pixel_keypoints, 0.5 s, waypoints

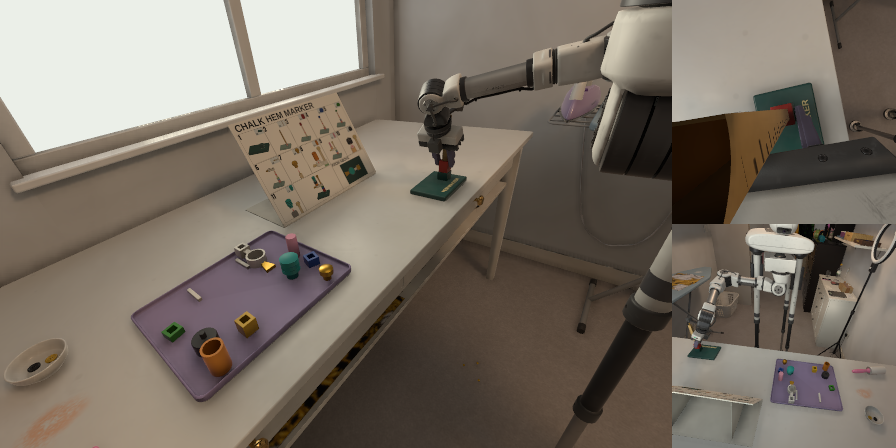R 323 -186 929, 38 56 74, 76 27 -60, 32. Base. Camera 436, -11 -85 -52

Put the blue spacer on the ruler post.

R600352484596398489615401483 B500500500
